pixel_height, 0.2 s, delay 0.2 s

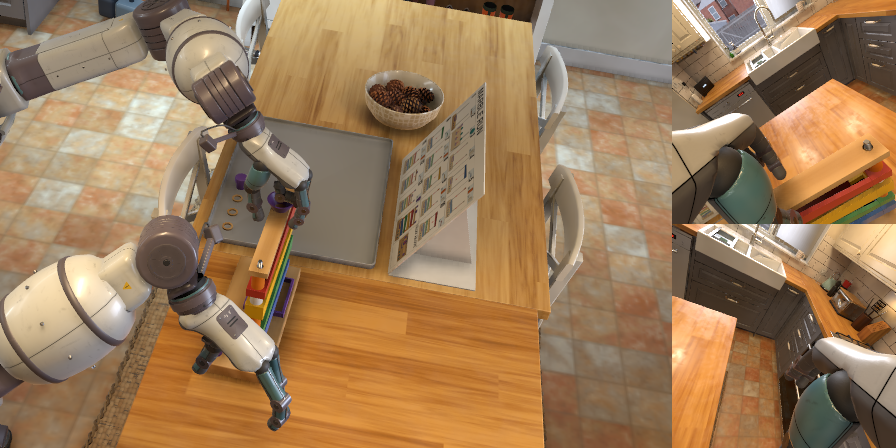R -12 1058 832, 0 100 0, 85 0 -52, 119, tips 21 -14 152, 30 130 154, 6 130 155. L 23 1064 1228, -1 100 -2, -99 -1 16, 26, tips 22 -26 153, 22 -90 155, 9 -55 86. Base. Camera 1345, 8 65 75, 99 -12 0

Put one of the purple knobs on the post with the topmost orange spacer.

R239387288500500500500t500500500 L276205306500500500499t500499500i500501500m500500506 B500500500
